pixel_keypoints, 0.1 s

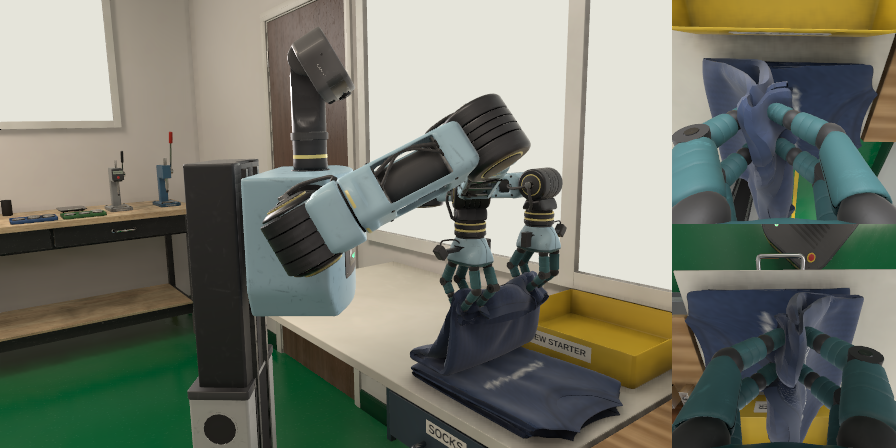R 264 155 1040, 3 99 16, -55 -12 82, 8, tips 17 -4 130, 19 21 130, -19 14 128, -19 -11 127. L 433 133 1136, 3 99 17, 56 12 -82, 7, tips 20 -7 126, 19 -31 130, -19 -27 130, -19 -3 128. Base. Camera 532, -3 -99 -16

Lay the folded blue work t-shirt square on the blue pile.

R641547484645638487637635481t501528481i500460476m500468480r500526484 L709527486711610489702607484t499481486i500540482m500540480r500470473 B500500500
